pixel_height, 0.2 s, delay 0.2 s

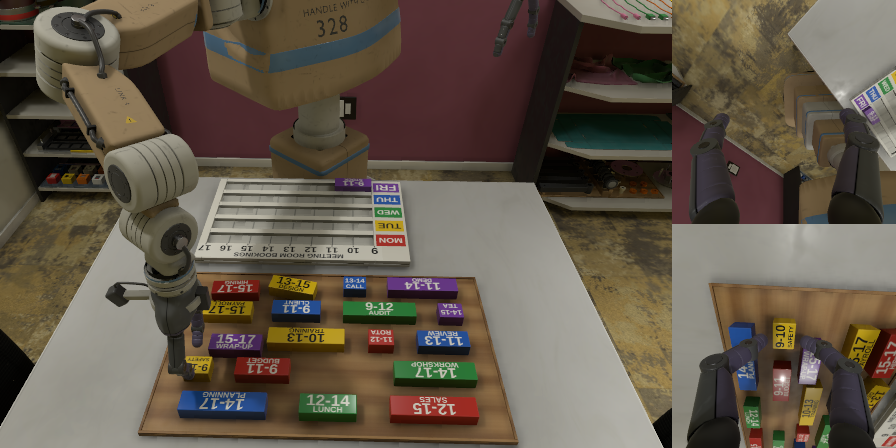R -204 609 456, -1 100 0, 2 0 100, 37, tips 0 -27 146, 0 26 146. L 374 369 1067, 0 100 0, -67 0 -75, 126, tips 0 75 146, 0 -74 147. Base. Camera 661, 0 63 78, 100 0 0

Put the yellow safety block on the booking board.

R194363030501501499488t500506500i500495500 L515039292500500500500 B500500500
